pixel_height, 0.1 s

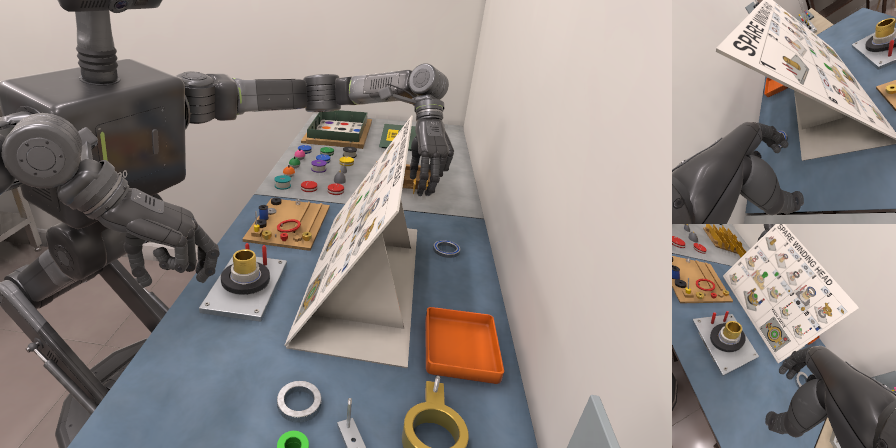R -210 383 517, 1 100 0, 96 -1 29, 57, tips 15 11 124, 24 82 126, 6 83 125, -10 41 66, -21 39 60. L 201 428 948, -8 100 0, -16 -2 99, 66, tips 15 -6 124, 24 -87 125, 6 -87 125, -10 -40 66, -22 -39 60. Base. Camera 533, 2 50 87, 100 -3 0

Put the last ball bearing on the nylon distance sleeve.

R151286158499514500501t500500500i500500500m500500500r500500500l500500500 L434199079499507498500t500500500i500500500m500500500r500500500l500500500 B500500500
